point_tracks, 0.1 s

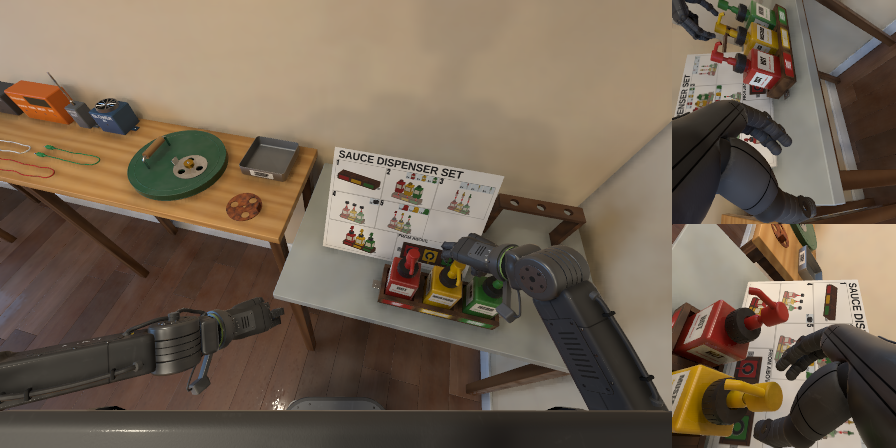R 267 86 618, 20 33 92, -76 -54 36, 48, tips 12 9 104, 20 70 105, 5 69 105, -8 34 51, -18 33 46. L -160 201 612, -11 18 98, -97 21 -15, 50, tips 12 -8 105, 20 -70 105, 5 -71 105, -8 -34 55, -18 -33 50. Base. Head 0 55. Camera 769, 0 -57 -82
0: (473.4, 249.3, 0.507)
1: (475.0, 272.7, 0.606)
2: (445.9, 254.0, 0.630)
3: (0.012, 0.009, 0.104)
4: (0.020, 0.070, 0.105)
5: (0.005, 0.069, 0.105)
6: (-0.008, 0.034, 0.051)
7: (-0.018, 0.033, 0.046)
10: (249.1, 327.9, 0.495)
11: (242.6, 322.6, 0.607)
12: (275.8, 314.1, 0.618)
13: (0.012, -0.008, 0.105)
14: (0.020, -0.070, 0.105)
15: (0.005, -0.071, 0.105)
16: (-0.008, -0.034, 0.055)
17: (-0.018, -0.033, 0.050)
base: (0.000, 0.000, 0.000)
head: (0.001, 0.960)

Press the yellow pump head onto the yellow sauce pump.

0: (488.0, 253.1, 0.470)
1: (482.2, 285.3, 0.564)
2: (450.8, 262.2, 0.590)
3: (0.012, 0.008, 0.104)
4: (0.019, 0.071, 0.105)
5: (0.005, 0.070, 0.105)
6: (-0.009, 0.035, 0.053)
7: (-0.018, 0.033, 0.048)
10: (249.2, 328.1, 0.495)
11: (242.6, 322.7, 0.607)
12: (275.9, 314.2, 0.617)
14: (0.019, -0.071, 0.105)
15: (0.005, -0.070, 0.105)
16: (-0.008, -0.034, 0.056)
17: (-0.018, -0.033, 0.049)
